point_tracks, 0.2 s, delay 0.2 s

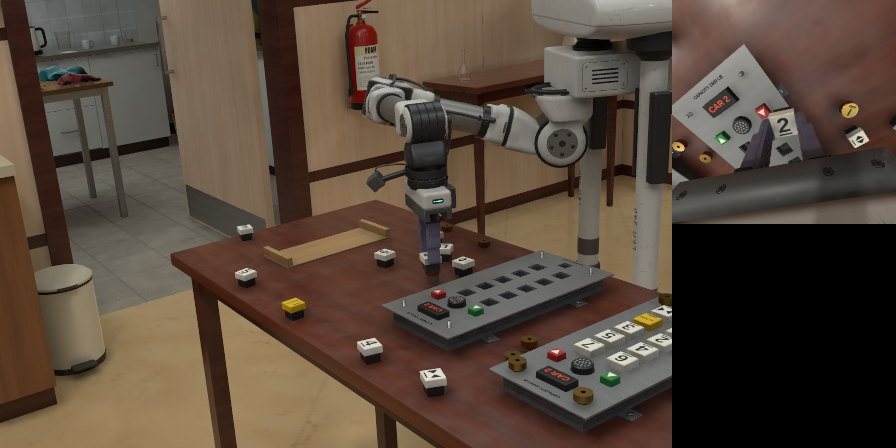R 160 49 1404, 8 95 31, -20 -28 94, 29. Base. Camera 585, -8 -95 -30
0: (425.8, 183.6, 1.368)
1: (433.7, 256.4, 1.381)
2: (424.8, 247.2, 1.427)
base: (0.000, 0.000, 0.000)

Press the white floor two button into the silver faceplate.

0: (497.4, 182.5, 1.347)
1: (507.4, 255.1, 1.366)
2: (491.2, 248.3, 1.403)
